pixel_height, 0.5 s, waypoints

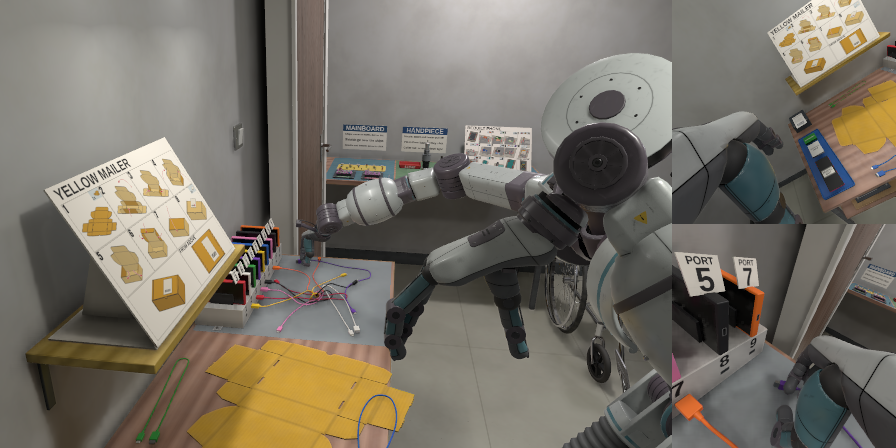R -105 813 1772, -24 97 -7, -17 2 98, 8, tips 24 37 133, 27 76 134, 9 54 93. L 153 346 537, 0 100 0, 100 0 -8, 119, tips 21 14 152, 30 -130 154, 6 -130 154. Base. Camera 825, 1 35 94, 100 -2 0

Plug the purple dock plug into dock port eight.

R300263003499501499504t501500500i498508504m500500500 L456340479500501500500 B500500500
